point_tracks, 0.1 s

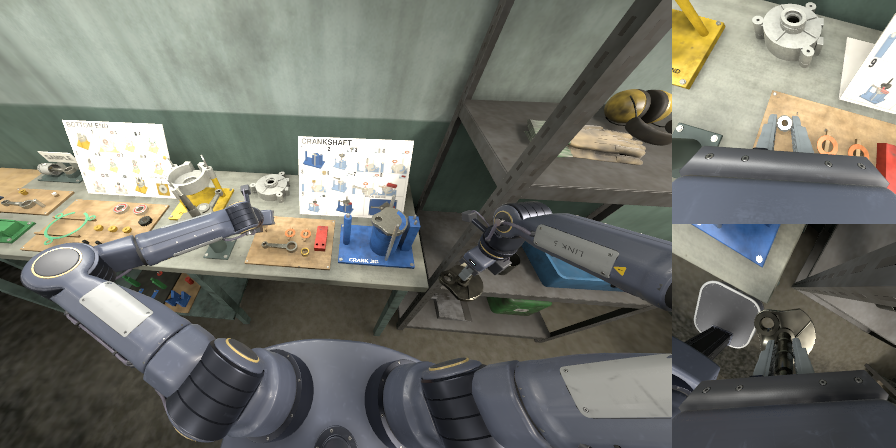R 358 132 606, 0 62 78, 88 -38 30, 23. L -263 -17 808, -8 0 100, 99 -9 8, 20. Base. Head 4 51. Camera 996, 0 -63 -78
0: (491.4, 247.8, 0.512)
1: (461.8, 275.3, 0.599)
2: (473.0, 268.2, 0.612)
10: (252.4, 217.7, 0.688)
11: (267.6, 217.9, 0.809)
12: (256.3, 218.9, 0.806)
base: (0.000, 0.000, 0.000)
head: (0.070, 0.889)

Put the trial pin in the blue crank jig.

0: (492.1, 247.0, 0.510)
1: (465.4, 272.8, 0.600)
2: (470.6, 269.5, 0.606)
10: (251.4, 208.7, 0.648)
11: (267.3, 210.5, 0.768)
12: (261.5, 210.5, 0.768)
